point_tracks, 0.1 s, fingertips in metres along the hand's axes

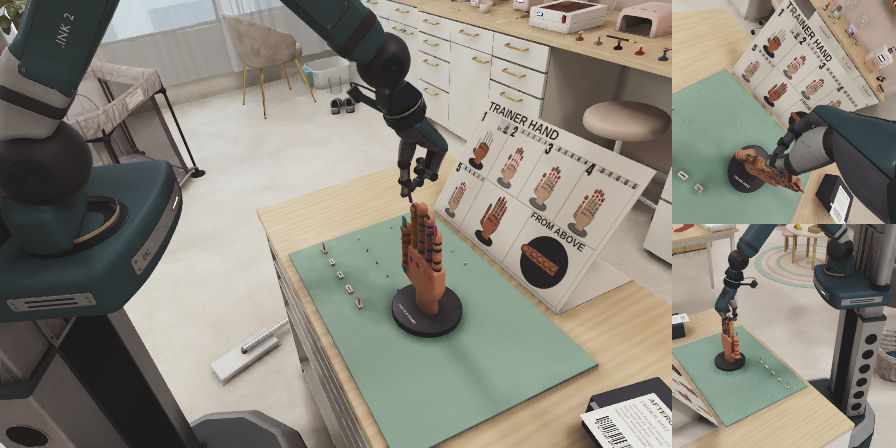R 136 -60 783, -13 89 43, 90 -8 43, 0, tips 20 34 126, 20 44 117, 6 40 64. Base. Camera 685, -12 -80 -58
0: (428.4, 120.0, 0.731)
1: (408.7, 188.8, 0.779)
2: (418.2, 188.2, 0.787)
3 thumb: (0.020, 0.034, 0.126)
4 index: (0.020, 0.044, 0.117)
5 middle: (0.006, 0.040, 0.064)
base: (0.000, 0.000, 0.000)

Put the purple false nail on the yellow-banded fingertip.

0: (429.2, 123.1, 0.732)
1: (409.4, 191.5, 0.780)
2: (418.9, 191.0, 0.788)
3 thumb: (0.022, 0.042, 0.124)
4 index: (0.020, 0.040, 0.115)
5 middle: (0.005, 0.040, 0.064)
